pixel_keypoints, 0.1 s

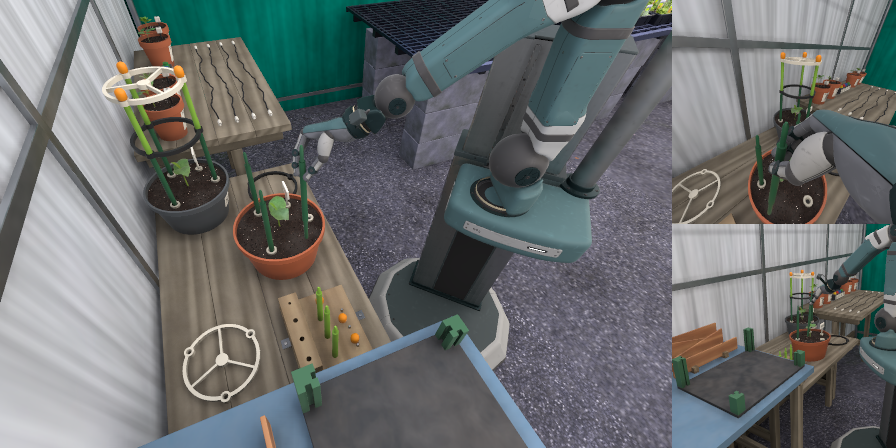R -69 -109 703, -40 87 27, -77 -48 41, 6, tips 16 36 124, 24 56 125, 6 58 125. Base. Camera 813, 1 -67 -74

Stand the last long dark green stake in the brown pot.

R491323553470402559465395556t501513496i499495498m500492496 B500500500
